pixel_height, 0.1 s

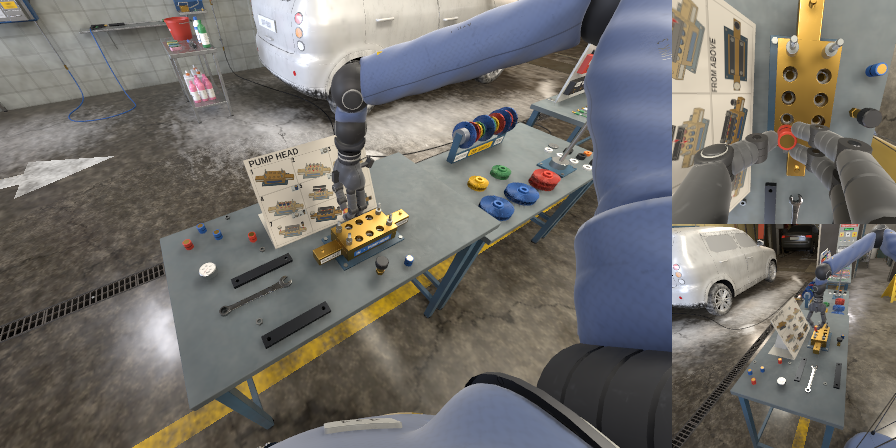R 32 551 589, -1 100 0, 52 0 -86, 14, tips 0 -18 176, 15 19 178, -15 18 178. Base. Head -15 46. Camera 696, 0 72 69, 100 0 0

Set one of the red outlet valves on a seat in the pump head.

R348214114500500499486t500513495i500489496m500490496 B500500500
